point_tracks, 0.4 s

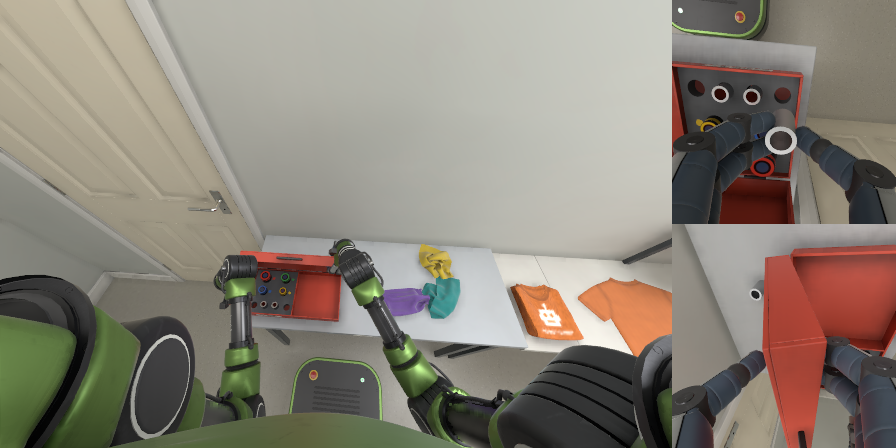R -13 130 811, -32 33 89, -6 93 -36, 28, tips 0 -23 146, 12 22 147, -12 22 147. L -332 250 800, 1 59 80, -100 -6 6, 14, tips 0 16 145, 12 -16 146, -12 -14 146. Base. Camera 941, 0 -59 -81
0: (343.2, 252.0, 0.704)
1: (331.9, 252.5, 0.820)
2: (331.0, 265.6, 0.802)
3: (0.000, -0.023, 0.146)
4: (0.012, 0.022, 0.147)
5: (-0.012, 0.022, 0.147)
10: (228.9, 279.9, 0.704)
11: (237.4, 292.7, 0.801)
12: (246.6, 293.4, 0.799)
13: (0.000, 0.016, 0.145)
14: (0.012, -0.016, 0.146)
15: (-0.012, -0.014, 0.146)
base: (0.000, 0.000, 0.000)

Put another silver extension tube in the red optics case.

0: (343.4, 251.9, 0.704)
1: (332.1, 252.5, 0.819)
2: (331.2, 265.4, 0.802)
3: (0.000, -0.022, 0.146)
5: (-0.012, 0.021, 0.147)
10: (235.5, 287.2, 0.751)
11: (244.6, 298.5, 0.848)
12: (249.7, 298.9, 0.847)
13: (0.000, 0.003, 0.141)
14: (0.012, -0.003, 0.141)
15: (-0.012, -0.004, 0.142)
